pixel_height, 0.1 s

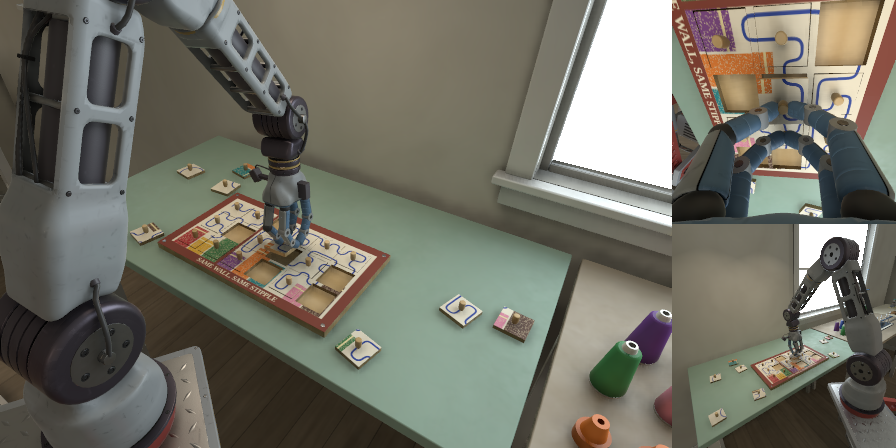R -89 539 685, 2 99 -12, 55 9 83, 6, tips 18 -11 146, 18 11 147, -18 6 145, -18 -5 146. Base. Camera 604, 1 59 81, 100 -1 0

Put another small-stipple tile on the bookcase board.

R289238062500500500494t500513494i500480491m500484492r500516492 B500500500
